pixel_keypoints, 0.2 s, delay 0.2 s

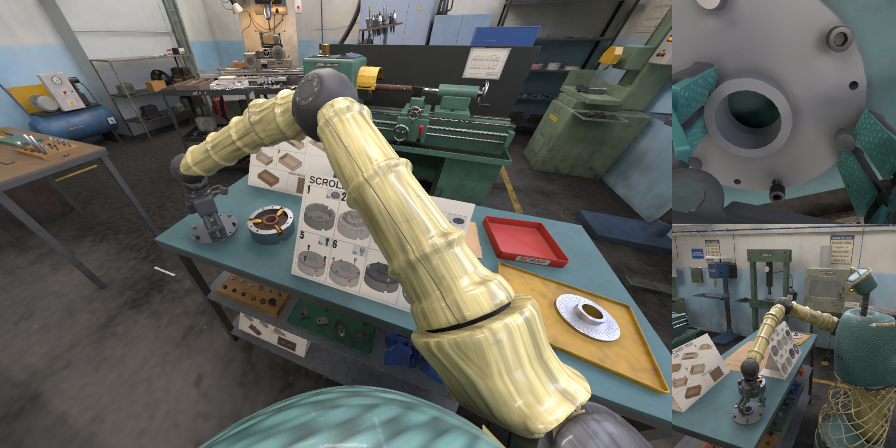R -428 17 797, -1 76 65, 58 53 -62, 99. Base. Head -20 40. Camera 554, 0 -76 -64

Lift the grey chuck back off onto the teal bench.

R368467502376493507385524499 B500500500
